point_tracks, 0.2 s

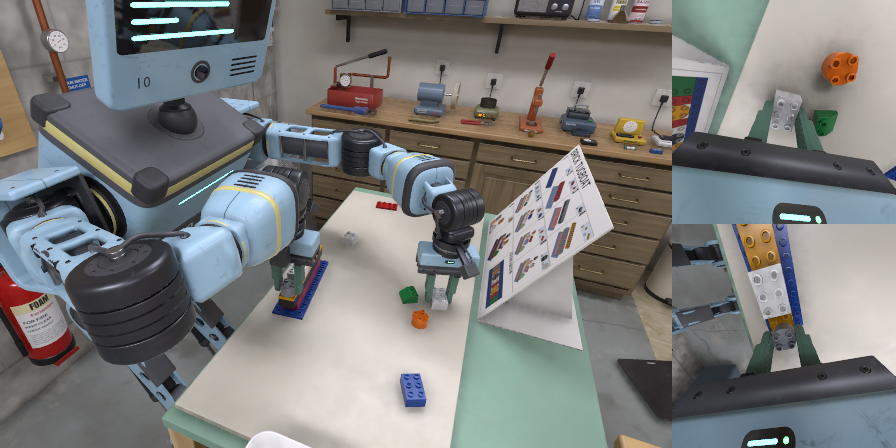R -91 118 746, -3 86 52, 96 16 -21, 30. L 214 151 808, -3 85 52, -100 -6 5, 31. Base. Camera 571, 3 -85 -52
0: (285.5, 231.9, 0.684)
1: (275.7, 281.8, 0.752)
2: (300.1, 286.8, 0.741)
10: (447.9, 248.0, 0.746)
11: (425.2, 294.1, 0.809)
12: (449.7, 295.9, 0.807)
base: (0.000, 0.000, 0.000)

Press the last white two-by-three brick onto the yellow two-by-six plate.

0: (286.0, 238.9, 0.692)
1: (283.3, 289.2, 0.756)
2: (293.0, 291.2, 0.752)
10: (448.2, 248.4, 0.746)
11: (432.8, 295.0, 0.809)
12: (442.6, 295.7, 0.808)
